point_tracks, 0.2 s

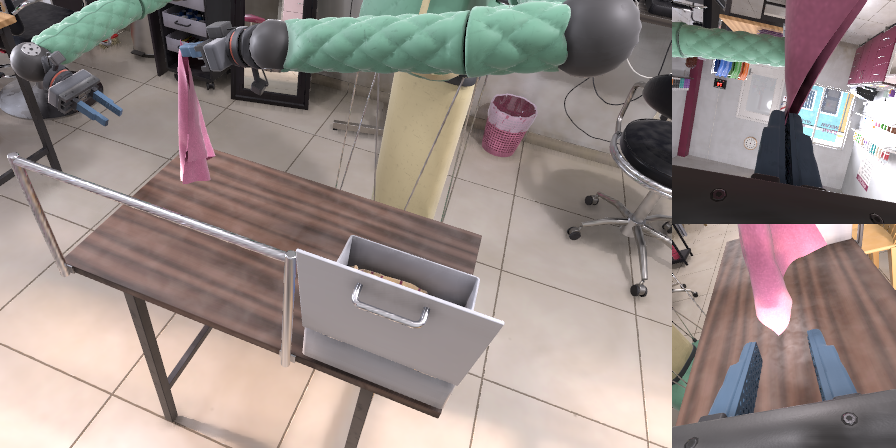R -534 -257 1151, 82 57 10, -35 62 -70, 40. L -289 -342 956, -87 -14 47, -46 59 -67, 2. Camera 1653, 10 -72 -69
0: (64.7, 83.9, 1.139)
1: (117.3, 108.4, 1.172)
2: (100.3, 120.2, 1.130)
10: (235.1, 47.1, 0.899)
11: (184.1, 50.8, 0.949)
12: (191.4, 47.0, 0.963)

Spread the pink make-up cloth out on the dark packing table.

0: (64.9, 84.4, 1.141)
1: (117.5, 108.6, 1.173)
2: (100.4, 120.4, 1.131)
10: (234.0, 47.2, 0.898)
11: (183.8, 50.5, 0.949)
12: (192.1, 46.4, 0.965)
